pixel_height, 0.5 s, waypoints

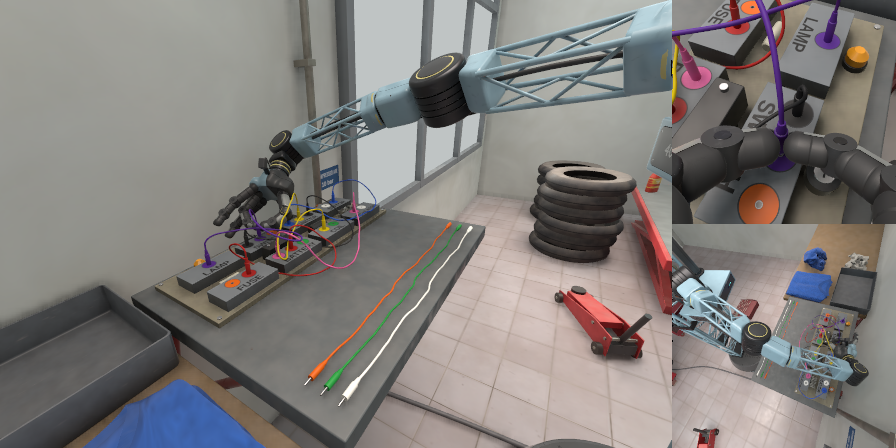R -213 313 736, -22 57 -79, -96 0 27, 2, tips 0 -15 159, 30 95 176, 0 10 161, -30 95 176. Base. Camera 378, -2 39 92, 100 5 0

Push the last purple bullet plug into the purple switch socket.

R258227063499500500498t500513491i500499500m500481488r500499500 B500500500
